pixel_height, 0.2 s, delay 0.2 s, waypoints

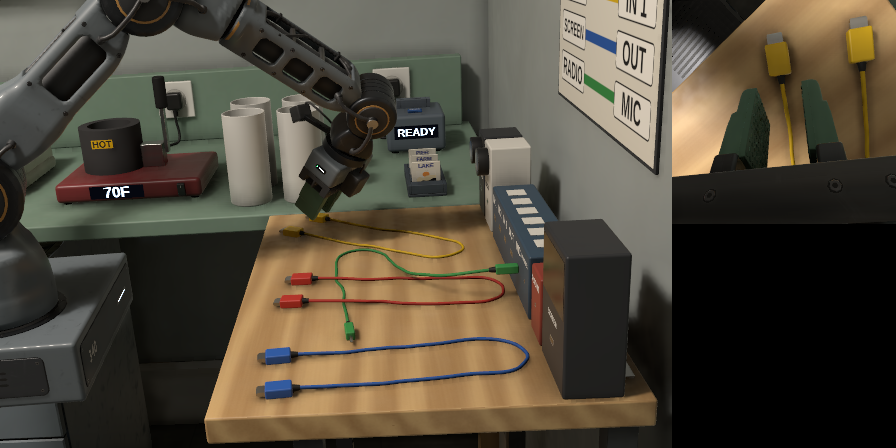R -57 384 1203, -48 82 32, 55 -1 84, 28. Camera 442, -2 33 94, 100 7 0

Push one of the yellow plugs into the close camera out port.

R315202057500501500501
